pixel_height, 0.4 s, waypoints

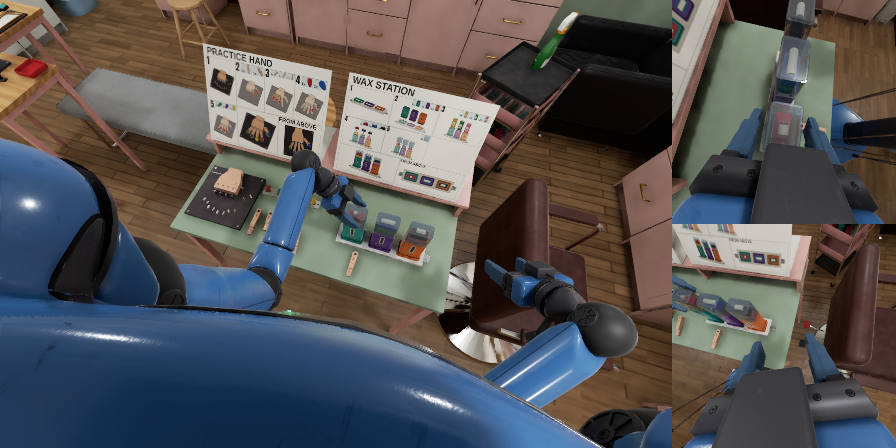R 371 602 201, -4 74 67, 100 0 7, 59. L 62 735 405, 61 76 -21, -31 -1 -95, 62. Base. Camera 902, 0 89 45, 100 0 0

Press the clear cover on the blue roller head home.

R504266300 L374215185500500500500 B500500500
